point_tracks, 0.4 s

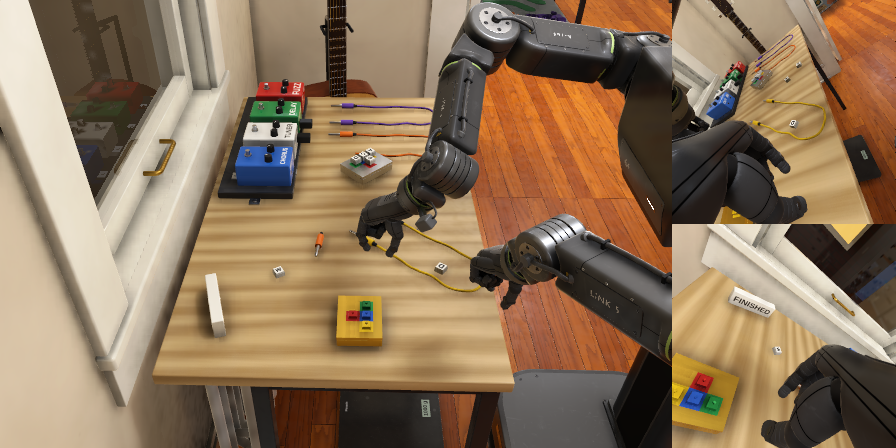R 71 41 1027, 1 78 63, -93 -23 30, 16, tips 12 20 104, 12 59 106, 5 36 62, -9 34 56, -18 33 50. L 249 107 934, 2 78 62, 34 58 -74, 15, tips 13 -20 104, 13 -59 106, 5 -36 63, -8 -34 55, -18 -33 50. Base. Camera 801, -1 -78 -63
0: (380.1, 189.9, 0.951)
1: (387.2, 250.2, 1.021)
2: (367.3, 245.0, 1.032)
3: (0.012, 0.020, 0.104)
4: (0.012, 0.059, 0.106)
5: (0.005, 0.036, 0.062)
6: (-0.009, 0.034, 0.056)
7: (-0.018, 0.033, 0.050)
10: (509.7, 232.5, 0.859)
11: (503.5, 300.6, 0.921)
12: (491.0, 285.3, 0.947)
13: (0.013, -0.020, 0.104)
14: (0.013, -0.059, 0.106)
15: (0.005, -0.036, 0.063)
16: (-0.008, -0.034, 0.055)
17: (-0.018, -0.033, 0.050)
base: (0.000, 0.000, 0.000)

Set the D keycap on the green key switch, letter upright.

0: (376.8, 148.4, 1.042)
1: (382.8, 207.8, 1.109)
2: (367.2, 200.4, 1.127)
6: (-0.009, 0.034, 0.055)
10: (453.1, 193.5, 0.932)
11: (453.5, 257.2, 0.997)
12: (436.7, 247.0, 1.017)
14: (0.012, -0.059, 0.106)
15: (0.005, -0.037, 0.062)
